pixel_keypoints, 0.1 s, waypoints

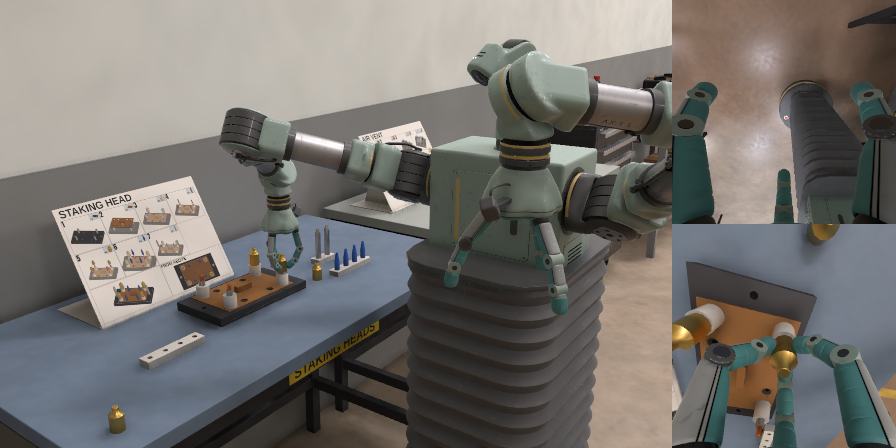R -140 101 1761, 2 96 29, 58 23 -78, 20, tips 0 -18 146, 15 9 146, -16 11 145. L 231 71 876, 2 95 30, -99 -2 14, 142, tips 0 82 147, 71 -41 147, -71 -41 147. Base. Camera 698, -2 -95 -30

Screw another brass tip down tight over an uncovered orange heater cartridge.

R443490500447554497442559503t500521488i473484481m526481481 L683445500615578500744583501 B500500500
